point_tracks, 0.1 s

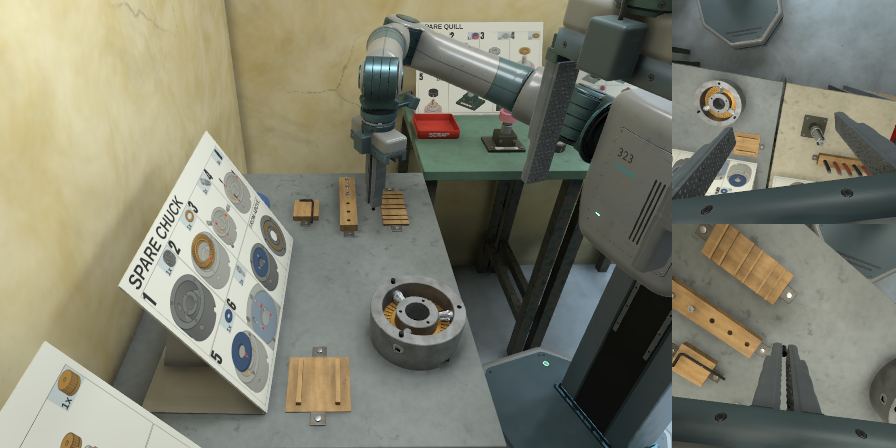R 80 -53 984, 0 80 60, 48 52 -71, 7. L 222 -15 413, 1 81 59, 32 56 -76, 128. Base. Camera 648, 0 -80 -59
0: (375.9, 146.7, 0.912)
1: (369.6, 194.9, 0.993)
2: (376.4, 201.1, 0.974)
10: (637.4, 70.4, 0.342)
11: (656.9, 257.5, 0.357)
12: (532.3, 166.7, 0.470)
base: (0.000, 0.000, 0.000)

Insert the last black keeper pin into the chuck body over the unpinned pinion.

0: (396.8, 162.8, 0.852)
1: (388.9, 214.0, 0.929)
2: (395.8, 218.7, 0.916)
10: (637.9, 70.2, 0.342)
11: (657.1, 257.3, 0.357)
12: (532.5, 166.5, 0.470)
